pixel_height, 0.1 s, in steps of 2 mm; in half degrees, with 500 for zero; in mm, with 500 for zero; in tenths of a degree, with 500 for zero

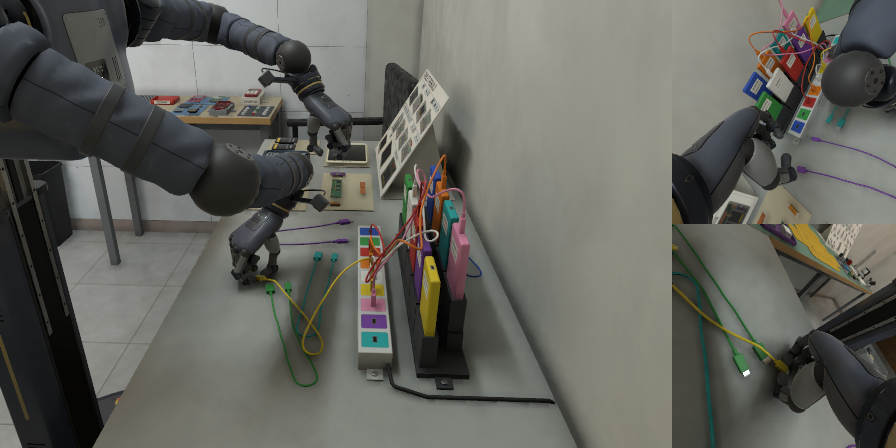R -146 530 838, 0 100 0, -76 0 -65, 3, tips 18 34 106, 18 61 107, 6 43 74, -10 40 66, -21 39 60. L -15 352 1038, 0 100 0, -79 0 62, 14, tips 17 -26 106, 17 -67 108, 7 -43 74, -10 -40 66, -21 -39 59. Base. Camera 1265, 0 44 90, 100 -1 0

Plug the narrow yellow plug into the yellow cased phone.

R257281366500500500497t500501500i500499500m500500500r500500500l500500500 L327159456500500500501t500500500i500500500m500500500r500500500l500500500 B500500500
